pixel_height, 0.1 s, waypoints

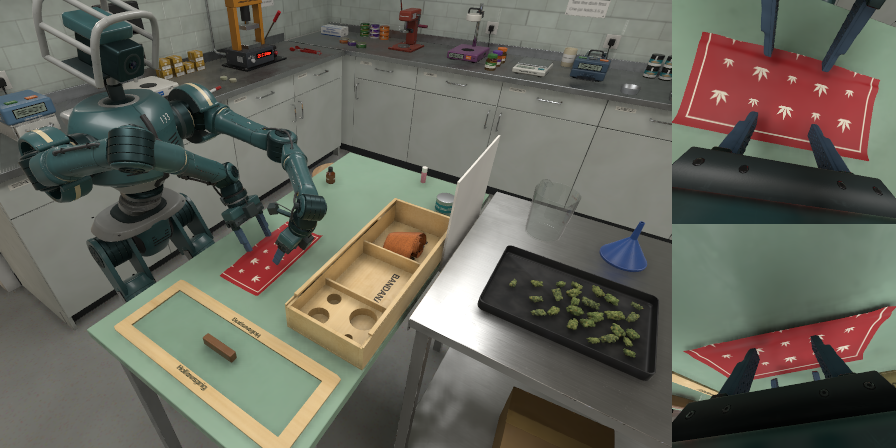R -226 728 913, 38 90 -24, 54 -1 84, 73. L -138 727 857, -38 89 25, 53 -1 85, 71. Base. Camera 763, 0 59 81, 100 0 0

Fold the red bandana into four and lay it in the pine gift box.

R258245013499499500487 L285257013500500500489 B500499500
